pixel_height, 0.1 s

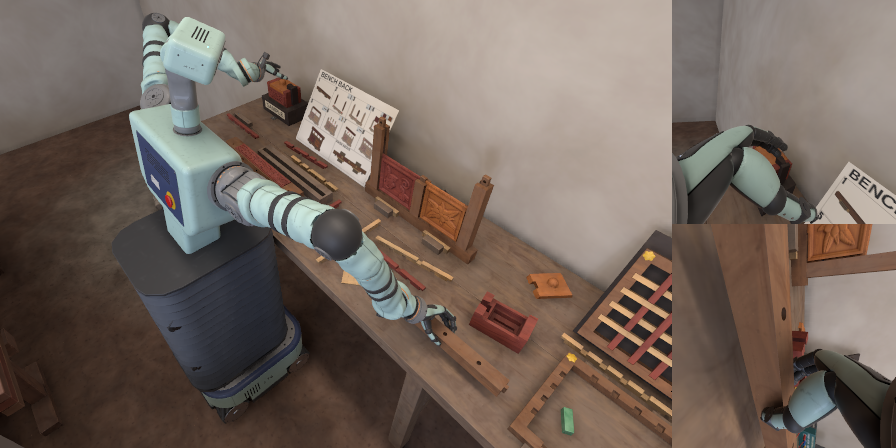R 269 933 504, 44 74 -51, 76 0 66, 31, tips 14 18 105, 20 61 105, 5 61 105. L -207 699 1454, 78 50 38, 43 0 -90, 70, tips 13 2 104, 20 -80 105, 6 -80 105. Base. Camera 1001, 0 72 69, 100 0 0

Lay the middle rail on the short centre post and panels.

R445333081500500500485t501523494i499488497m499488496 L280072301500500500501t500500500i500500500m500499500 B500500500
